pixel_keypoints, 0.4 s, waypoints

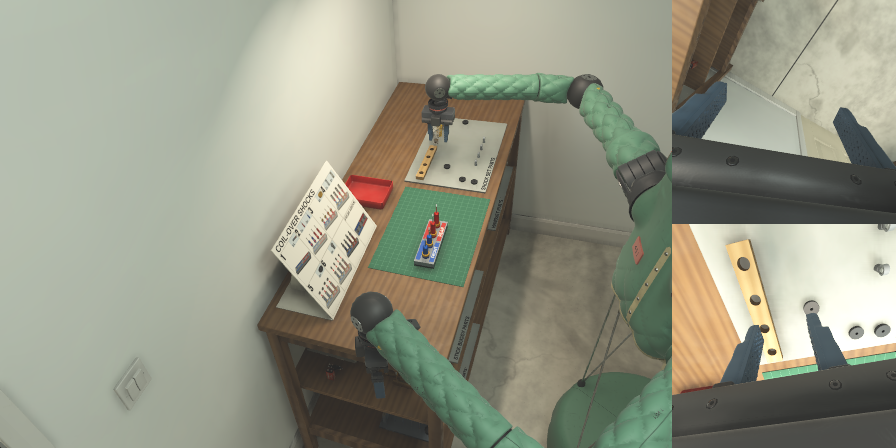R 378 -319 2170, 12 74 67, 93 15 -34, 45. L 100 335 1348, 13 73 67, -3 68 -73, 110. Base. Camera 1395, -12 -73 -67

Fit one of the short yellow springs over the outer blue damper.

R601300555593339553609341554 L538669500543754500541681500 B500500500
